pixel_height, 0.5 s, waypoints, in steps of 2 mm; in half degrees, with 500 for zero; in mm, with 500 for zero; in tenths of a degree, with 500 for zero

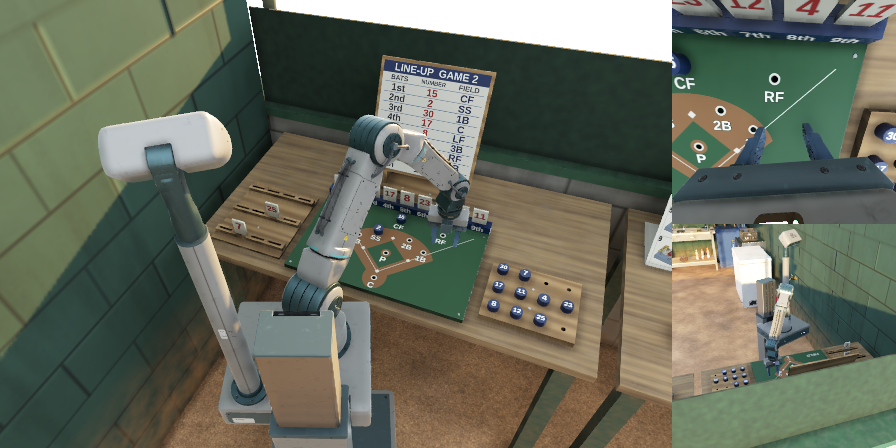R 268 1117 1010, 0 100 0, 96 0 -27, 52. Base. Camera 1990, -4 71 70, 100 5 0

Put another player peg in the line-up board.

R502260433500500500500 B500500500
